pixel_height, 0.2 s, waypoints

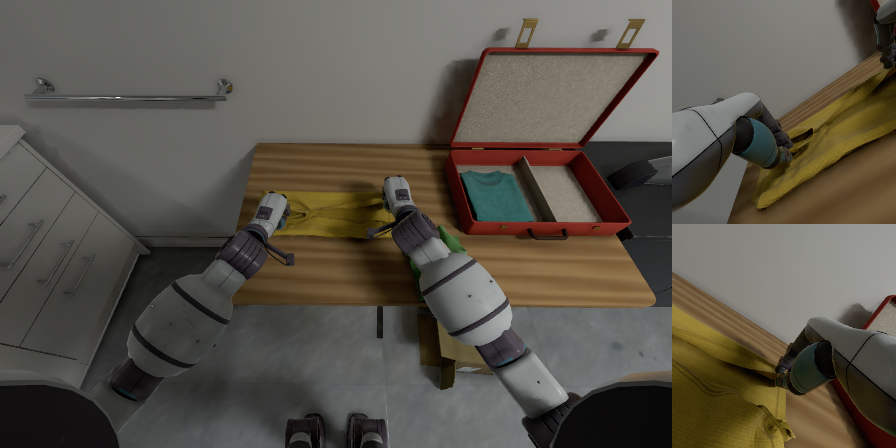R 162 691 558, 0 87 50, 0 -50 87, 0, tips 21 45 154, 30 64 155, 6 63 155. L -154 683 491, 6 87 49, -12 50 -86, 0, tips 20 -47 154, 30 -64 155, 5 -63 154. Base. Head 0 56. Camera 727, 0 83 56, 100 0 0

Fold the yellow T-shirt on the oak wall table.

R387198036500500500530t500483499i500521500m500522500 L283214048500500500530t501519499i499478500m500481501 B500500500
